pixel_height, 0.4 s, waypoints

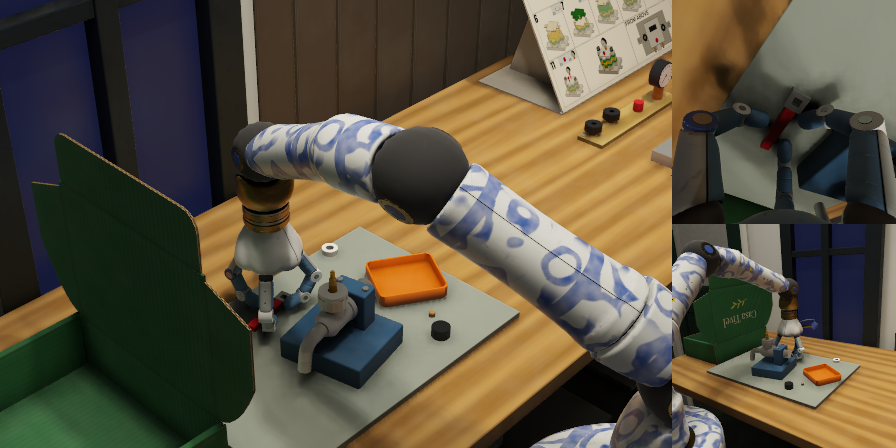R -95 940 1189, 1 100 -1, 84 -1 -55, 34, tips 0 -26 132, 21 13 132, -21 13 132. Base. Camera 957, -1 56 83, 100 1 0

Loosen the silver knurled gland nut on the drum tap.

R270280071500500500501i501500500m498500501
